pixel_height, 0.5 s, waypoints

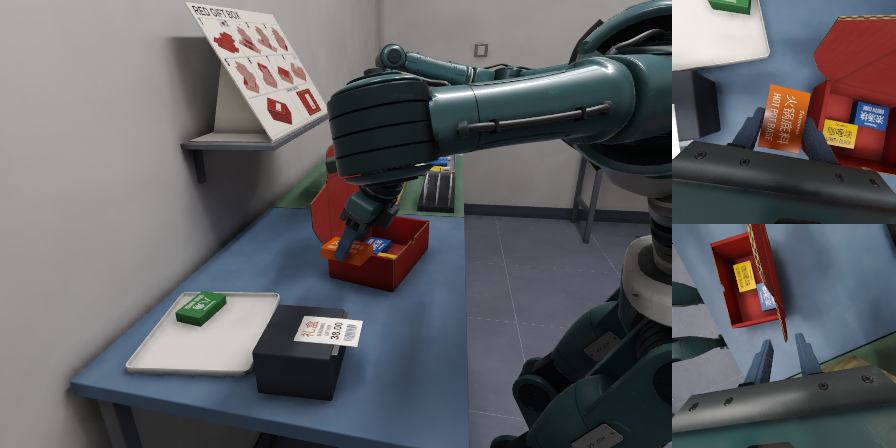R 95 227 1033, -16 94 -30, -87 1 49, 32. L 10 332 699, -39 90 22, 49 0 87, 53. Base. Camera 453, -2 38 92, 100 4 0

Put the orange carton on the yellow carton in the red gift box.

R378146225 L378231097500500500497
